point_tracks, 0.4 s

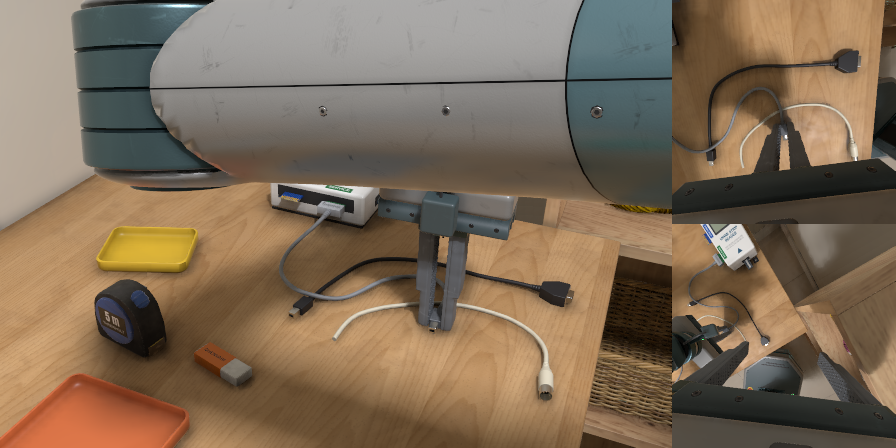R 292 -166 778, 0 87 50, 90 -21 38, 128. L 109 96 786, -1 87 50, 93 18 -31, 13. Camera 490, 1 -87 -50
0: (631.8, -50.6, 0.718)
1: (553.9, 77.4, 0.750)
2: (659.2, 58.9, 0.806)
10: (445.3, 215.1, 0.726)
11: (451.3, 315.6, 0.781)
12: (421.5, 308.8, 0.791)

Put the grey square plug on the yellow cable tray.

0: (631.6, -50.6, 0.718)
1: (553.7, 77.4, 0.750)
2: (659.1, 58.9, 0.806)
10: (442.0, 194.5, 0.716)
11: (441.3, 296.1, 0.773)
12: (423.1, 291.8, 0.780)
